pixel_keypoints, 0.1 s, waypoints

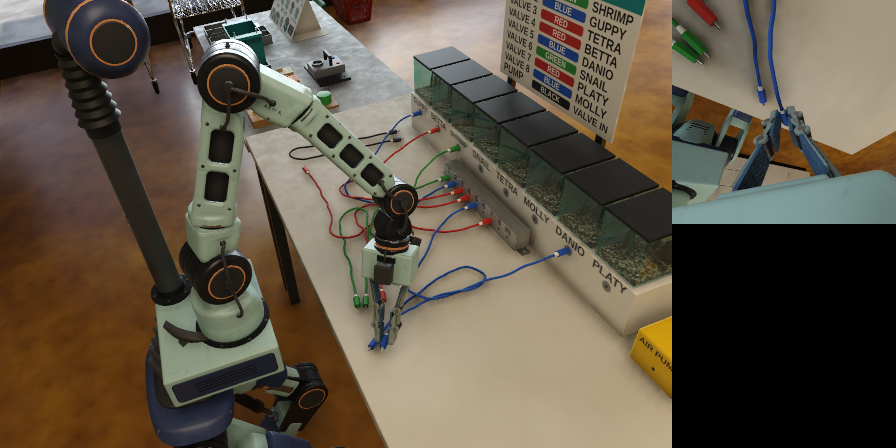R 99 212 1086, -2 93 36, 92 16 -35, 13. Base. Camera 929, -10 -77 -63

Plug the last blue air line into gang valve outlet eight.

R552560481544642479553646483 B500500500
